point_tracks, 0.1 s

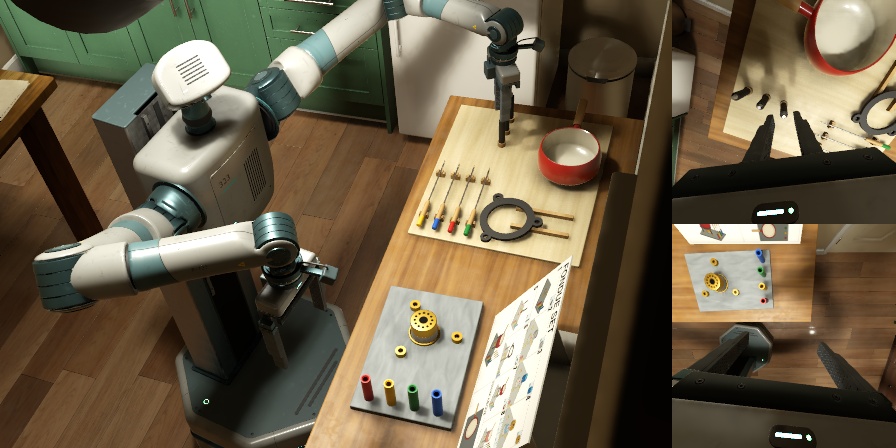R -64 196 1528, 13 66 74, -48 69 -54, 128. L 429 -292 2167, 13 67 73, 16 72 -68, 36. Base. Camera 1588, -13 -66 -74
0: (289.0, 291.2, 1.440)
1: (319.9, 300.9, 1.568)
2: (279.1, 362.9, 1.488)
10: (502.1, 72.7, 2.079)
11: (504.4, 116.7, 2.148)
12: (498.2, 103.2, 2.186)
base: (0.000, 0.000, 0.000)

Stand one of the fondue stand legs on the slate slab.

0: (288.9, 291.1, 1.440)
1: (319.9, 300.8, 1.568)
2: (279.1, 362.8, 1.488)
10: (502.1, 76.6, 2.089)
11: (504.4, 120.3, 2.157)
12: (498.2, 106.8, 2.195)
